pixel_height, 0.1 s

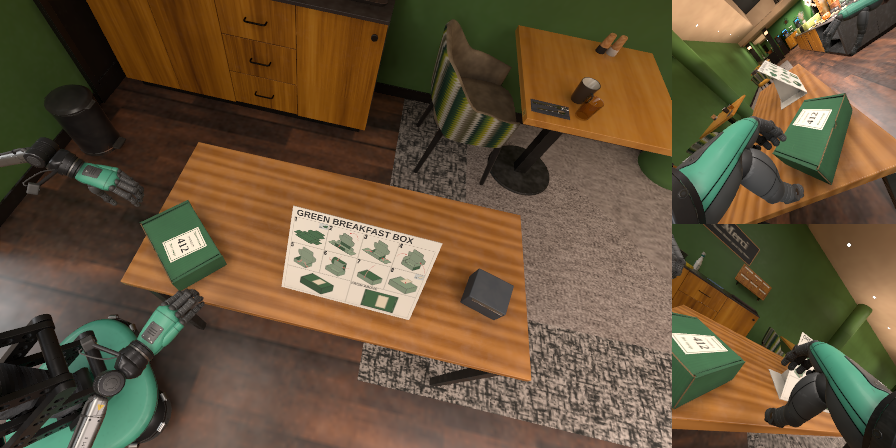R -313 897 232, 29 79 54, 42 -62 67, 70, tips 15 4 125, 21 89 126, 4 89 126, -13 89 121, -27 88 110. L -552 898 541, 28 96 -9, -95 29 12, 70, tips 15 -4 125, 21 -89 125, 4 -89 125, -12 -90 122, -28 -90 109. Base. Camera 1065, 8 87 48, 100 -9 0

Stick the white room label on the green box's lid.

R185308172496498503500t500500500i500500500m500500500l499503499 L111191179497494499499t500500500i500500500m500500500r500500500l500498500 B500500500
